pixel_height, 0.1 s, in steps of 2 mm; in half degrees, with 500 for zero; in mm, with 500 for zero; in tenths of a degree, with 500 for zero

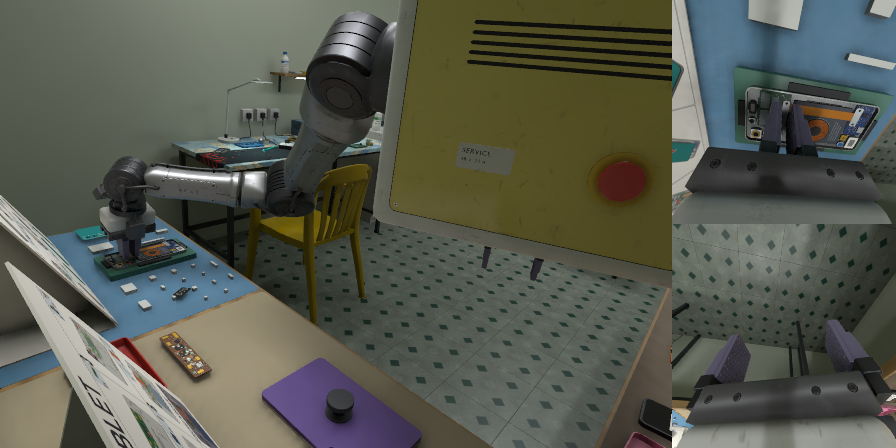R 434 402 843, 0 100 0, 92 0 -40, 94. L -422 424 825, -15 98 14, 70 0 72, 10. Base. Camera 1310, 3 37 93, 100 -9 0

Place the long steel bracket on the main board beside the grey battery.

R508266454 L127247445 B500500500
